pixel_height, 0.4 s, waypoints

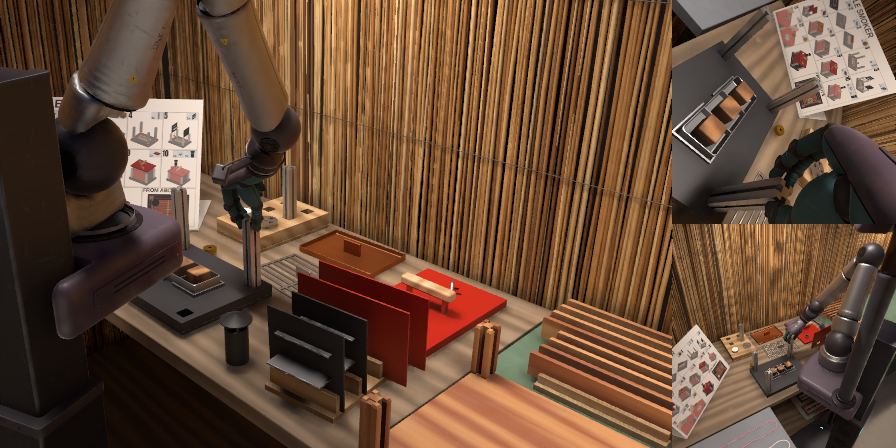R -142 499 1191, 17 97 20, -72 -1 69, 16, tips 16 31 124, 25 62 125, 7 62 125, -10 43 56, -22 42 51. Base. Camera 654, 1 39 92, 100 -2 0

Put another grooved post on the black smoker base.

R249221155500500500506t500496500i500504500m500504500r500500500l501499501 B500500500
